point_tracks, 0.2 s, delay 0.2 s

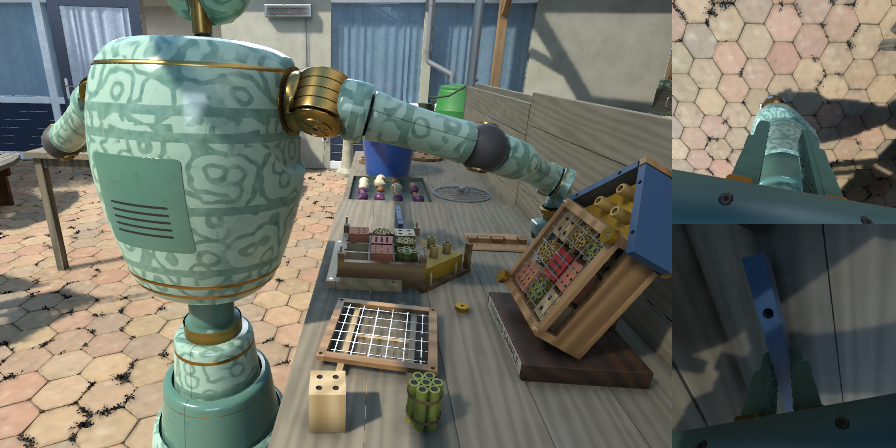R 543 98 1089, 20 93 31, -98 16 14, 13. L -462 -117 1345, 0 94 34, 98 -7 20, 29. Base. Camera 514, 1 -94 -34
0: (556.6, 217.3, 1.052)
1: (566.1, 262.3, 1.087)
2: (551.8, 264.4, 1.092)
10: (176.3, 143.9, 1.305)
11: (189.4, 183.6, 1.350)
12: (172.2, 184.4, 1.340)
base: (0.000, 0.000, 0.000)

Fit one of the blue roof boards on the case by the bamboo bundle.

0: (558.8, 205.5, 1.041)
1: (565.5, 251.8, 1.078)
2: (556.8, 253.1, 1.080)
